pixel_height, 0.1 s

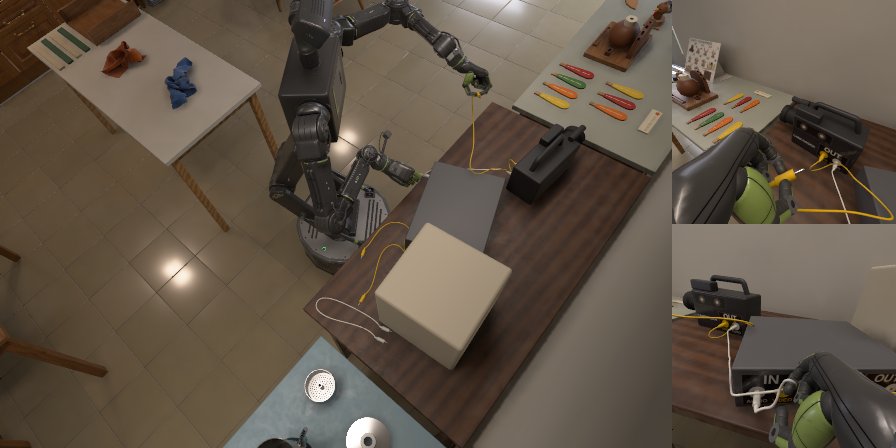R 115 1420 977, 51 82 26, 68 -20 -71, 7, tips 18 31 106, 18 63 108, 6 44 74, -10 40 66, -21 39 59. L 358 1242 1178, 8 79 -61, -99 0 -13, 0, tips 18 -35 106, 19 -55 108, 7 -45 63, -10 -43 56, -22 -42 51. Base. Camera 1501, -12 87 48, 99 14 0

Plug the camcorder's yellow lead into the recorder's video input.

R414174082498504498510t499494501i498508499m500500500r500500500l500500499 L478096259500500500499t501487493i503514489m500500500r500500500l500500500 B500500500
